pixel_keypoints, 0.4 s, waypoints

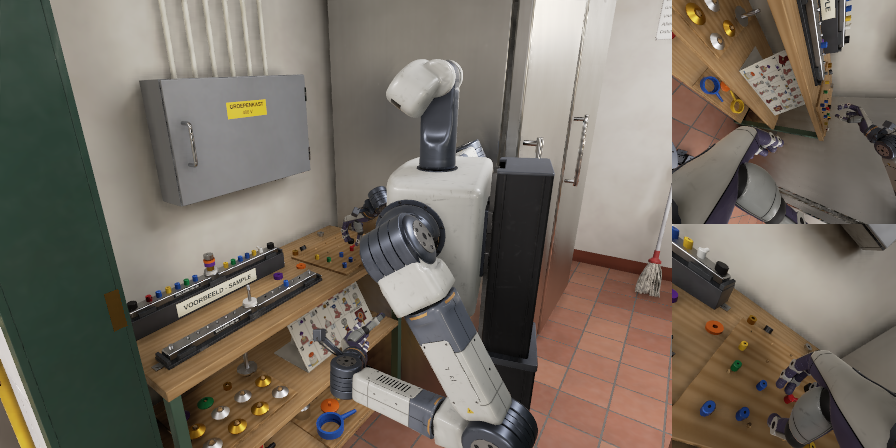R 61 62 1513, -4 90 42, -69 -33 64, 32, tips 15 23 124, 23 70 125, 6 71 125, -10 40 66, -21 39 60. L 89 260 1060, 62 -52 59, 41 -43 -80, 96, tips 15 12 123, 21 -106 124, 4 -106 125, -13 -107 122, -28 -104 102. Base. Camera 662, -4 -94 -34

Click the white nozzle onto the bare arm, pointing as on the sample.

R545472578546516579538510573t500500500i500500500m500500500r500500500l500500500 L505693500 B500500500
